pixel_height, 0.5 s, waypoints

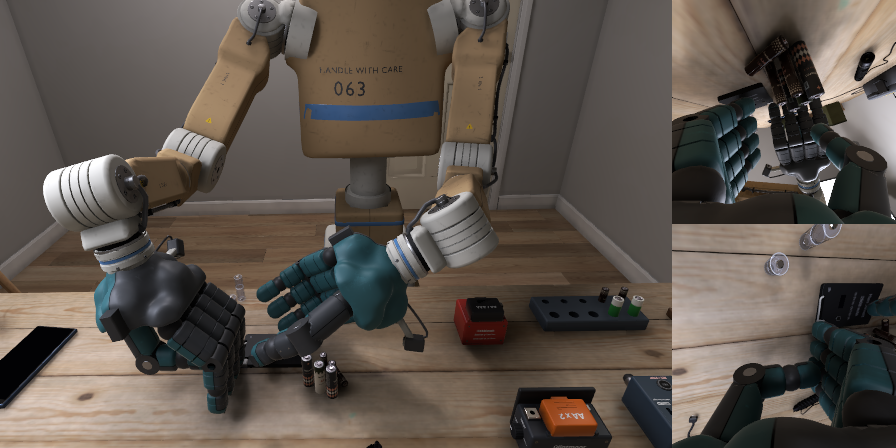R -207 437 390, 24 97 -11, 97 -24 -1, 0, tips 0 30 144, 43 49 185, 14 49 185, -14 49 185, -43 49 185. L -85 385 420, -86 50 -8, -8 -30 -95, 79, tips 0 54 180, 43 -51 184, 14 -51 184, -14 -51 184, -43 -51 184. Camera 461, -1 48 88, 100 3 0

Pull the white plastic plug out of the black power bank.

R192380016498500503501t500500500i500505496m500505496r500505496l500505496 L280335064497499501503t500500500i500489502m500500500r500500500l500500500
